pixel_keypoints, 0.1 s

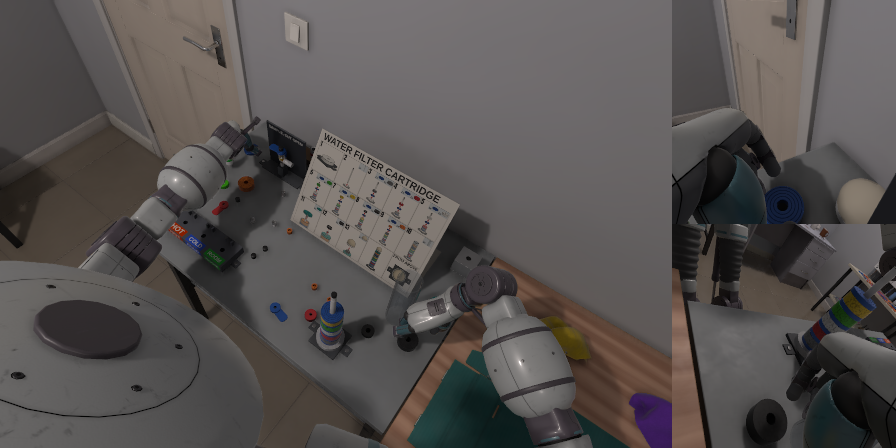R 206 272 1059, -5 51 86, -99 7 -11, 40, tips 22 17 145, 22 99 146, 9 54 93. L -296 -277 1460, 36 23 91, 66 62 -42, 34, tips 23 -21 139, 23 -95 140, 9 -55 93. Base. Camera 1063, 4 -59 -81

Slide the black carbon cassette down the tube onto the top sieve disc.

R589637501587658501567662501t500500500i500500500m500500500 L395358500420387499409373502t500500500i500500500m500500500 B500500500
